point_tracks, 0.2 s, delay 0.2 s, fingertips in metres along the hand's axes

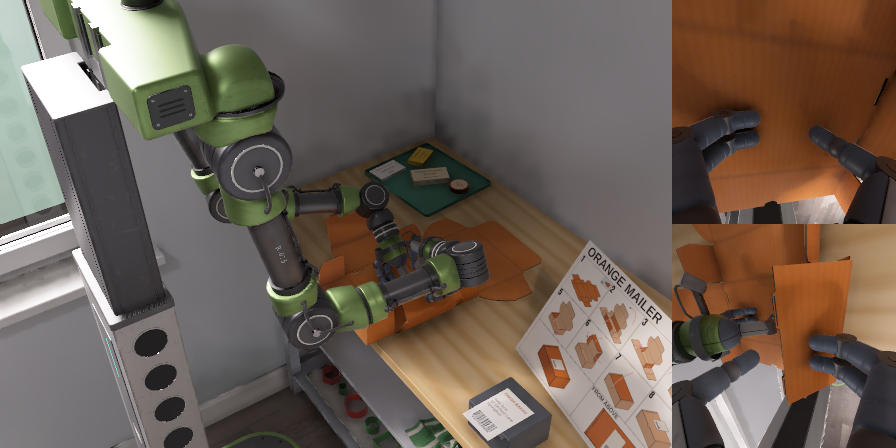R 191 126 1758, -17 47 87, 46 82 -36, 48, tips 0 -33 129, 12 32 131, -12 32 131. L 149 163 1905, 15 87 46, 47 35 -81, 47, tips 0 33 130, 12 -31 130, -12 -31 130. Base. Camera 1296, -6 -80 -60
0: (434.8, 255.9, 1.654)
1: (412.6, 266.4, 1.770)
2: (427.6, 291.8, 1.746)
3 thumb: (0.000, -0.033, 0.129)
4 index: (0.012, 0.032, 0.131)
5 middle: (-0.012, 0.032, 0.131)
10: (390.6, 247.6, 1.850)
11: (403.8, 295.7, 1.878)
12: (389.0, 284.2, 1.933)
13 thumb: (0.000, 0.033, 0.130)
14 index: (0.012, -0.031, 0.130)
15 middle: (-0.012, -0.031, 0.130)
base: (0.000, 0.000, 0.000)

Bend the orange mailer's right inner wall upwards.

0: (424.4, 245.9, 1.683)
1: (403.2, 256.7, 1.799)
2: (417.6, 281.4, 1.776)
4 index: (0.012, 0.031, 0.130)
5 middle: (-0.012, 0.031, 0.131)
10: (390.2, 250.0, 1.858)
11: (404.4, 298.8, 1.881)
12: (388.4, 286.5, 1.941)
13 thumb: (0.000, 0.033, 0.129)
14 index: (0.012, -0.039, 0.134)
15 middle: (-0.012, -0.036, 0.135)
